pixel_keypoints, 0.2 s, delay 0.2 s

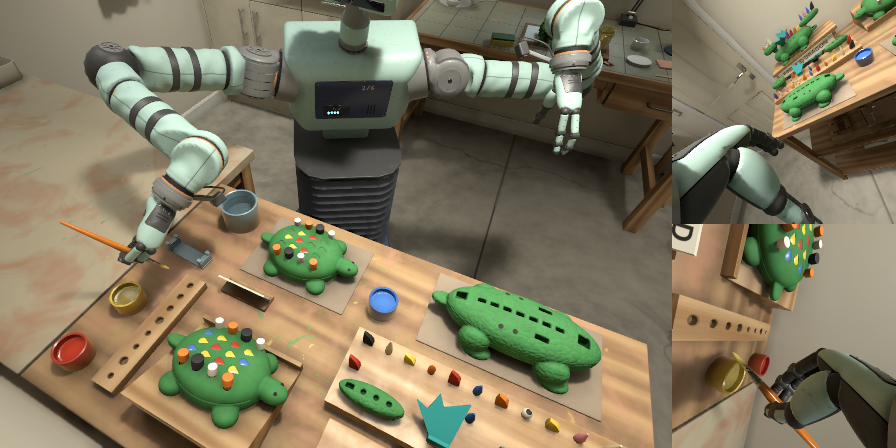R -348 47 635, -78 43 46, 1 74 -67, 8, tips 13 27 105, 20 47 105, 5 48 105. L 418 -178 739, -2 67 75, -7 -74 66, 81, tips 13 10 103, 18 -89 104, 3 -90 105. Base. Camera 632, 2 -67 -74

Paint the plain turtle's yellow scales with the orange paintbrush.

R288513481250561462246575470t501504500i500498500m500499499 L739278500698343500721388500 B500500500
